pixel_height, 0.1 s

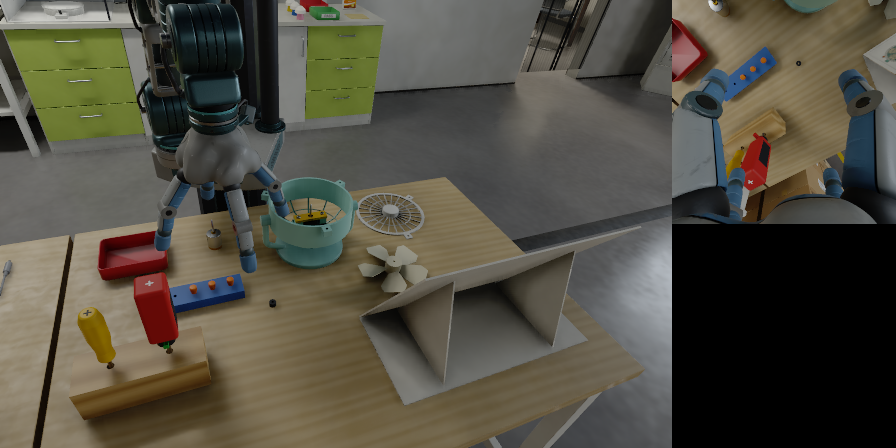R -136 394 478, 0 100 0, 51 0 -86, 160, tips 0 -93 158, 92 0 158, 0 92 158, -92 0 158. Base. Camera 654, 5 62 78, 100 -8 0

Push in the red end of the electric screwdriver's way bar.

R214228259500515500500t500499500i501500500m500501500r499500500 B500500500
